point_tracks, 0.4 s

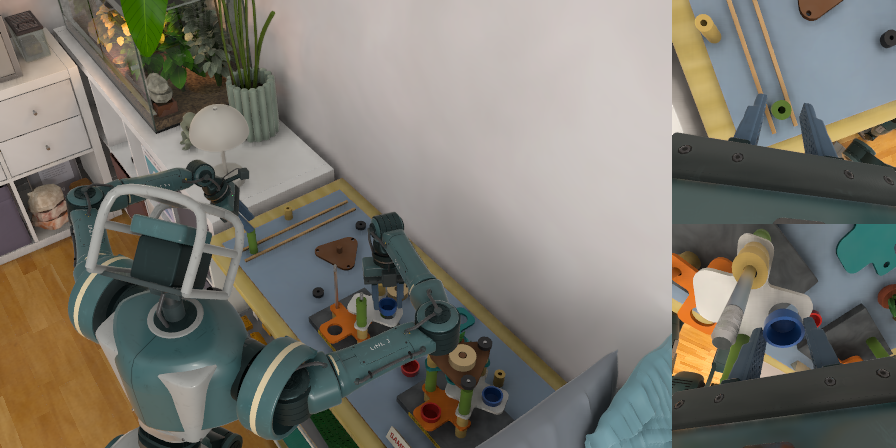R 122 186 1742, 5 86 51, 100 -7 3, 44. L -238 -5 2020, 53 60 60, 7 67 -74, 39. Base. Camera 1480, -3 -73 -68
0: (386.2, 259.6, 1.680)
1: (373.3, 302.9, 1.741)
2: (400.2, 301.0, 1.743)
10: (220.6, 193.8, 1.948)
11: (247.7, 228.5, 1.998)
12: (248.1, 214.0, 2.042)
base: (0.000, 0.000, 0.000)

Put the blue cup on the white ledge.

0: (386.7, 262.3, 1.687)
1: (374.3, 305.3, 1.747)
2: (400.2, 303.4, 1.749)
10: (222.3, 201.5, 1.966)
11: (249.1, 235.6, 2.016)
12: (249.4, 221.1, 2.060)
